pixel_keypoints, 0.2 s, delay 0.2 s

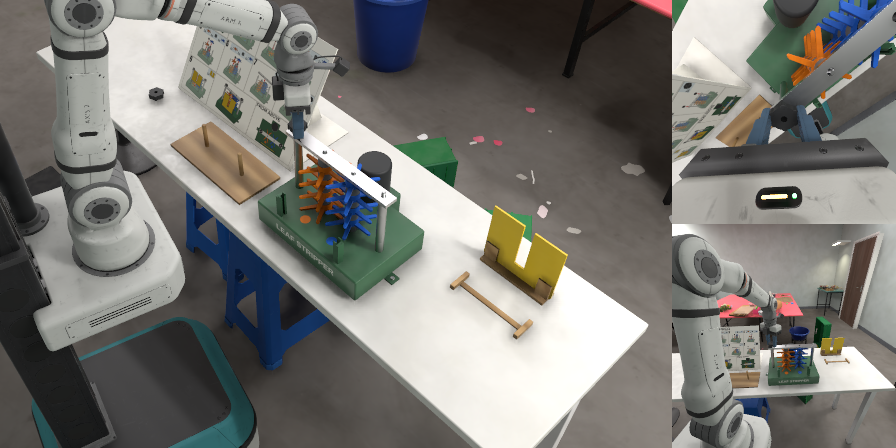R -76 -196 1527, -1 66 75, 9 75 -66, 35. Base. Camera 1252, 1 -66 -75

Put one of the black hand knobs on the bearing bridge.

R459279500466341497457362503 B500500500
